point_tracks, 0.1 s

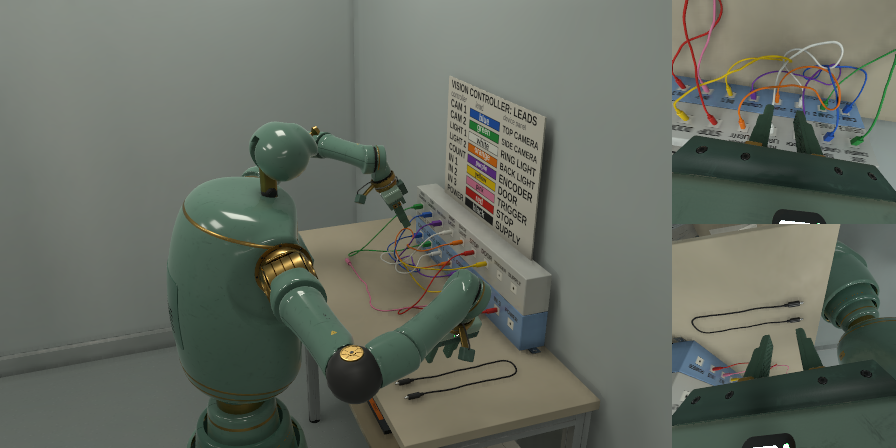R 214 270 1406, -13 67 73, -92 18 -34, 34. L 193 -10 1914, 45 79 43, -18 -39 90, 29. Base. Camera 1766, -3 -91 -40
0: (452.6, 319.9, 1.319)
1: (448.9, 349.5, 1.415)
2: (426.4, 355.8, 1.397)
10: (385.5, 185.1, 1.863)
11: (400.7, 216.1, 1.936)
12: (405.5, 222.8, 1.892)
base: (0.000, 0.000, 0.000)

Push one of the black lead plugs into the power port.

0: (451.6, 319.4, 1.350)
1: (440.2, 348.9, 1.445)
2: (422.6, 359.1, 1.414)
10: (366.9, 178.8, 1.908)
11: (382.7, 209.8, 1.979)
12: (386.3, 216.2, 1.934)
